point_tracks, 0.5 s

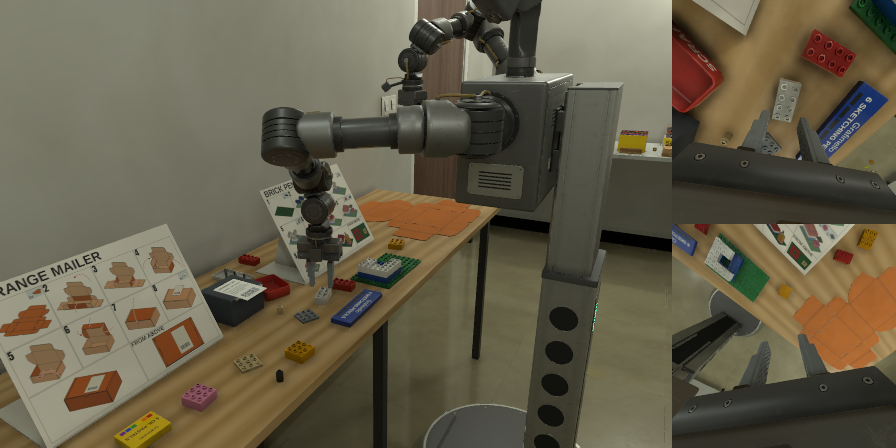R 240 -302 1591, 3 95 32, -35 -29 89, 39. L -39 155 1336, 3 95 32, 97 4 -23, 39. Base. Camera 633, -3 -95 -32
0: (411.4, 89.1, 1.552)
1: (415.2, 129.2, 1.564)
2: (406.2, 127.0, 1.617)
10: (318.5, 239.0, 1.298)
11: (331.1, 282.0, 1.329)
12: (309.8, 280.4, 1.342)
base: (0.000, 0.000, 0.000)

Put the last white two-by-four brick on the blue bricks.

0: (411.4, 89.1, 1.552)
1: (415.2, 129.3, 1.564)
2: (406.2, 127.0, 1.617)
10: (319.1, 251.9, 1.311)
11: (331.6, 294.1, 1.342)
12: (310.4, 292.4, 1.355)
